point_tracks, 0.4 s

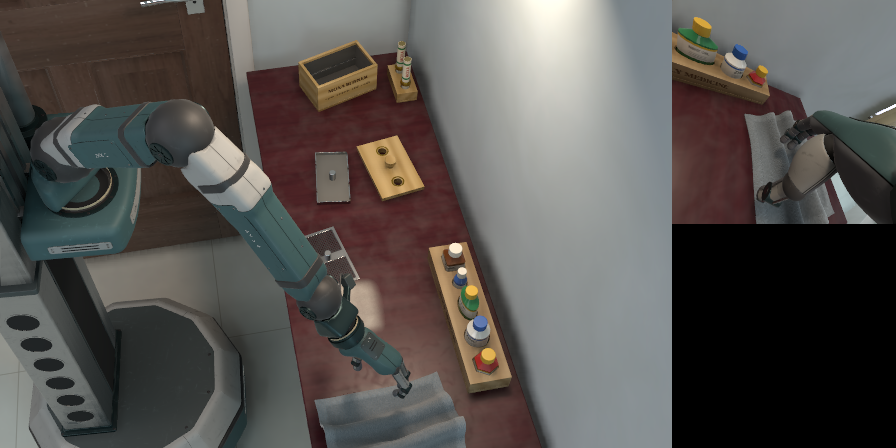R 77 275 1528, 0 58 81, 87 40 -28, 70, tips 15 5 125, 22 89 126, 4 89 125. Base. Camera 2255, 0 -59 -81
0: (380.9, 344.1, 1.430)
1: (356.0, 364.0, 1.541)
2: (399.8, 386.4, 1.515)
3: (0.015, 0.005, 0.125)
4: (0.022, 0.089, 0.126)
5: (0.004, 0.089, 0.125)
base: (0.000, 0.000, 0.000)

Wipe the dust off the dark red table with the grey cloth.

0: (394.7, 388.1, 1.395)
1: (369.7, 403.8, 1.507)
2: (412.7, 430.6, 1.477)
3: (0.016, 0.005, 0.125)
